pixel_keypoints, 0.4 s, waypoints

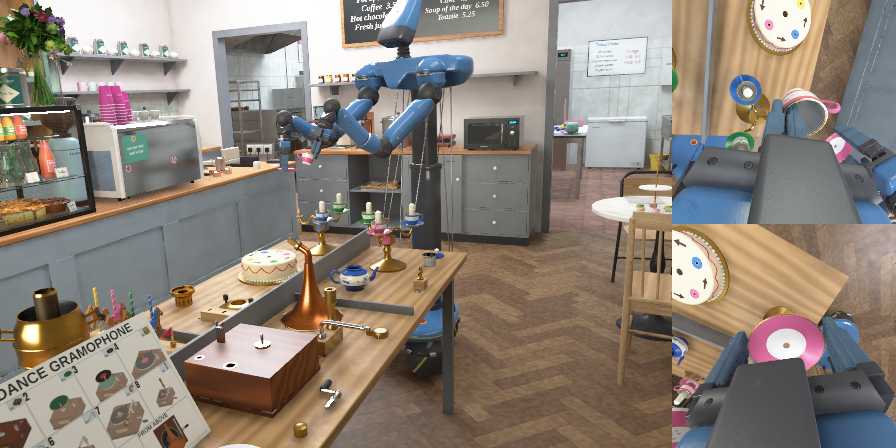R -239 -255 2542, -2 99 14, -19 -14 97, 93. L -95 -293 2377, -35 94 -1, -89 -33 32, 6. Base. Camera 709, -5 -97 -23

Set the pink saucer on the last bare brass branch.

R448376500448416503446415497 L487358500476395499479397501 B533456533
